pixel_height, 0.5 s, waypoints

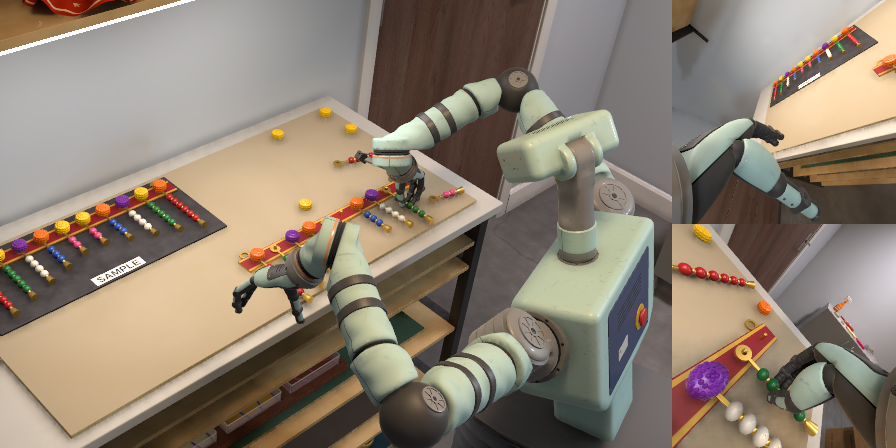R 263 1200 1653, 1 100 0, 69 -1 72, 10, tips 12 28 105, 17 50 105, 4 50 106. L -13 1046 1111, 0 100 0, 97 0 -25, 81, tips 13 10 103, 18 -89 104, 3 -90 105. Base. Camera 1227, 5 61 79, 100 -9 0

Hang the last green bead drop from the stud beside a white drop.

R405200025500500500490t502516494i500492497m500492497 L269310181 B500500500
